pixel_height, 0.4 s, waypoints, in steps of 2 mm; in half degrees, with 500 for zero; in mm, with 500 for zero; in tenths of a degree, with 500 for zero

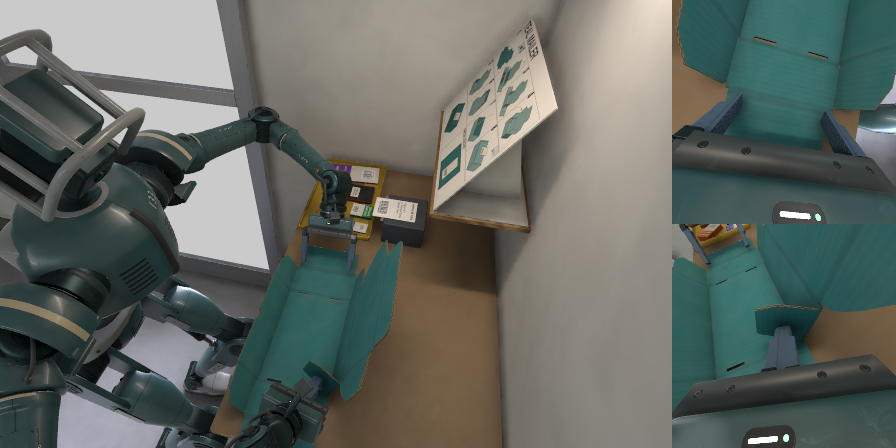R -42 791 325, 36 57 74, 90 0 -44, 0. L -26 819 656, -12 81 -57, -98 0 21, 110. Base. Camera 1637, 0 72 70, 100 0 0

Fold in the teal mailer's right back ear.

R317380420500500500504 L326263405501499501501
